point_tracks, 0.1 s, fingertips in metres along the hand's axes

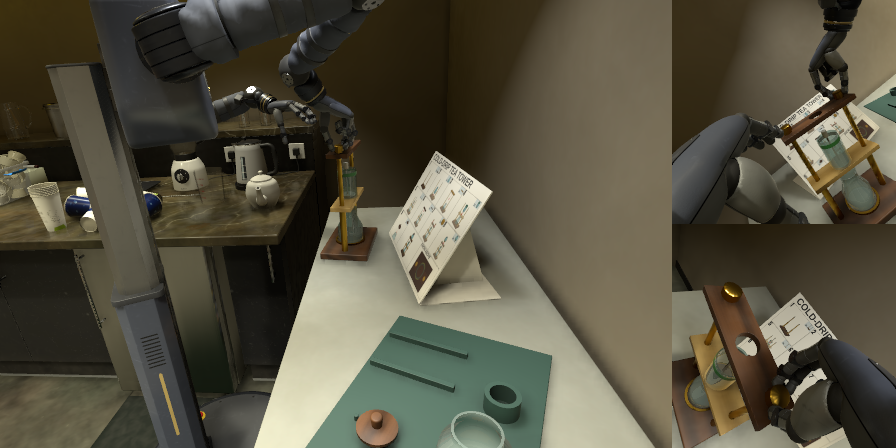R 5 -207 1057, 7 92 38, 91 -22 36, 18, tips 14 31 124, 24 64 125, 6 63 124, -10 40 60, -21 39 54. L -127 -298 1277, 45 89 -7, -70 40 58, 96, tips 15 12 123, 21 -106 124, 4 -106 125, -13 -107 122, -28 -104 102. Camera 1383, -7 -93 -37
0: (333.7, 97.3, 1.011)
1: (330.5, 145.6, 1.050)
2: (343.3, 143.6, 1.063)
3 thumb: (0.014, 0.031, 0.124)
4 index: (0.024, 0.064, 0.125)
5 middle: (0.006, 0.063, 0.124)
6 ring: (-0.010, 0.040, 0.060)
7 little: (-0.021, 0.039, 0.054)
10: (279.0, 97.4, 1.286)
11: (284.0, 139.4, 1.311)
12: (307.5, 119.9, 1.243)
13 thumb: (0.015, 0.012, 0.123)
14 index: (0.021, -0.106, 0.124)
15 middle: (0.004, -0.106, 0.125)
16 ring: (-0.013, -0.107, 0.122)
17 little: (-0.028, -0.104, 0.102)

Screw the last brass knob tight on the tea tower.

0: (334.3, 98.4, 1.014)
1: (333.2, 146.1, 1.056)
2: (341.3, 145.1, 1.061)
3 thumb: (0.018, 0.059, 0.113)
4 index: (0.022, 0.049, 0.120)
5 middle: (0.006, 0.050, 0.119)
6 ring: (-0.010, 0.041, 0.057)
7 little: (-0.021, 0.040, 0.052)
10: (279.4, 97.6, 1.288)
11: (284.3, 139.6, 1.313)
12: (307.8, 120.1, 1.245)
